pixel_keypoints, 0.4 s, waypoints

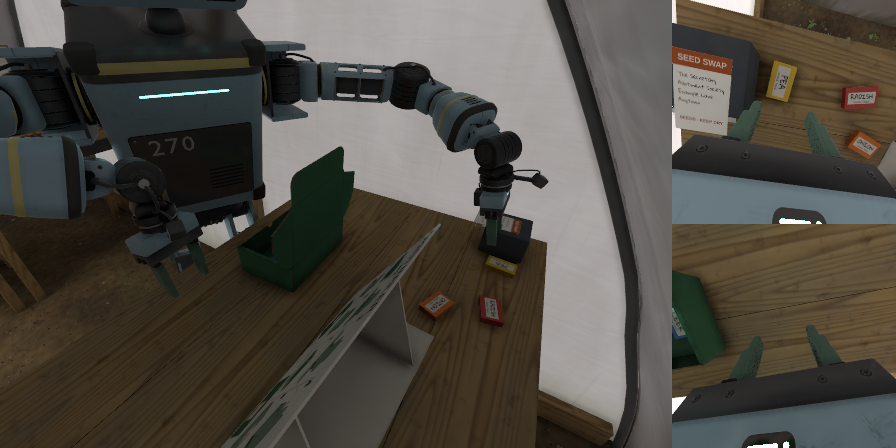R -291 108 604, 17 87 47, -48 49 -73, 61. L 391 22 761, 19 88 44, -55 47 -69, 61. Base. Camera 544, 1 -83 -56

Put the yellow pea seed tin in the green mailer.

R322503492365565493330603492 L666467523661544522667519520 B500500500
